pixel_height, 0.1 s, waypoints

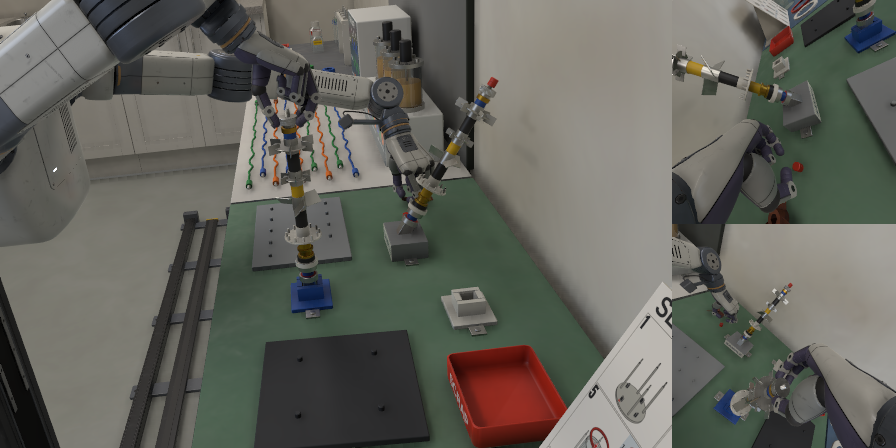R -99 289 990, 0 100 0, 98 0 19, 21, tips 14 28 123, 25 64 125, 6 64 125, -10 43 56, -22 41 51. L 99 571 1270, 0 100 0, -41 0 91, 9, tips 17 -30 107, 18 -64 108, 7 -43 74, -10 -40 66, -21 -39 59. Camera 612, -4 43 90, 100 9 0

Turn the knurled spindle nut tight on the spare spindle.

R286116325500499500509t500495500i500505500m500505500r500500500l501499501 L406201042500500500499t500500500i500500500m500500500r500500499l500501501
